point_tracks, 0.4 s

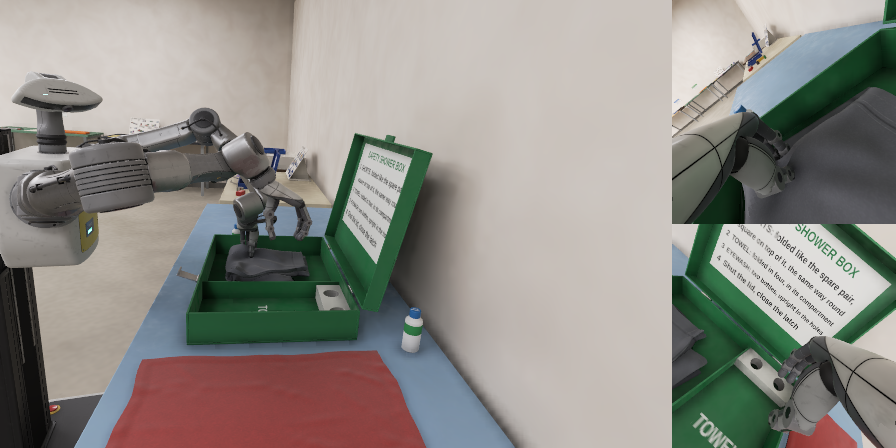R -131 25 1027, -8 96 26, 94 -1 35, 49, tips 13 18 134, 25 83 136, 7 83 135, -11 84 132. L -307 106 1443, -8 95 29, 20 30 -93, 5, tips 17 -42 133, 26 -63 135, 5 -63 135, -12 -57 130. Base. Camera 557, 8 -96 -26
0: (286.5, 187.0, 0.995)
1: (270.9, 233.1, 1.015)
2: (297.0, 232.5, 1.039)
3: (0.013, 0.018, 0.134)
4: (0.025, 0.083, 0.136)
5: (0.007, 0.083, 0.135)
6: (-0.011, 0.084, 0.132)
10: (250.9, 220.6, 1.408)
11: (250.3, 253.4, 1.432)
12: (250.3, 250.9, 1.455)
13: (0.017, -0.042, 0.133)
14: (0.026, -0.063, 0.135)
15: (0.005, -0.063, 0.135)
16: (-0.012, -0.057, 0.130)
base: (0.000, 0.000, 0.000)

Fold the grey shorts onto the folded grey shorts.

0: (286.5, 187.1, 0.996)
1: (270.9, 233.2, 1.015)
2: (297.1, 232.5, 1.039)
3: (0.014, 0.018, 0.134)
10: (252.8, 219.2, 1.426)
11: (251.9, 251.3, 1.454)
12: (252.2, 249.2, 1.473)
13: (0.022, -0.081, 0.110)
14: (0.021, -0.038, 0.123)
15: (0.005, -0.051, 0.129)
16: (-0.011, -0.054, 0.129)
